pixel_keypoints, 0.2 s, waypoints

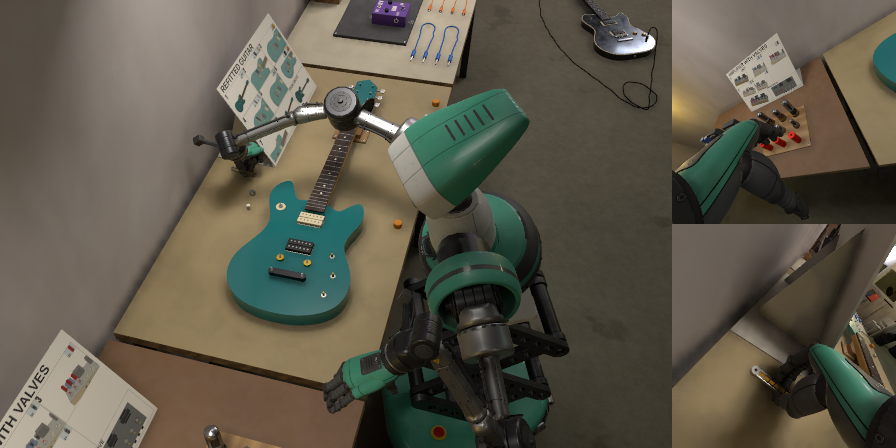R -269 -163 2043, 3 66 75, 33 -71 62, 9, tips 15 34 124, 24 58 125, 6 56 125, -10 40 60, -20 39 54. L 49 312 1263, 3 68 74, 100 -7 2, 96, tips 15 12 123, 21 -106 124, 4 -106 125, -13 -107 122, -28 -104 102. Base. Camera 1400, -3 -68 -74

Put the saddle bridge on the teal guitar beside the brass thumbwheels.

R405374500410422502411416499t501511497i500496499m500495498r500501497l500501498 L525697500 B500500500
